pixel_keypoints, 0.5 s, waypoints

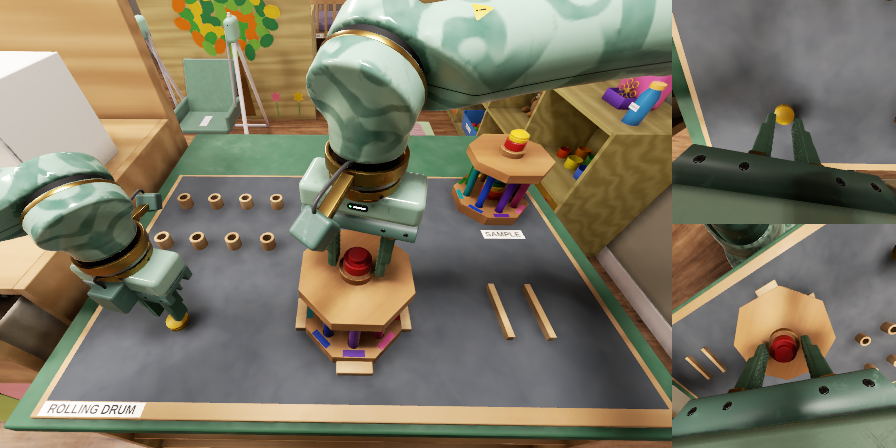R 25 42 351, 0 69 73, -96 -20 19, 46. L -242 122 423, 0 68 73, 98 16 -15, 24. Base. Head 0 46. Camera 442, 0 -69 -73

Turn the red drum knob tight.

R528431501544535549497567451 L288551500 B500500500
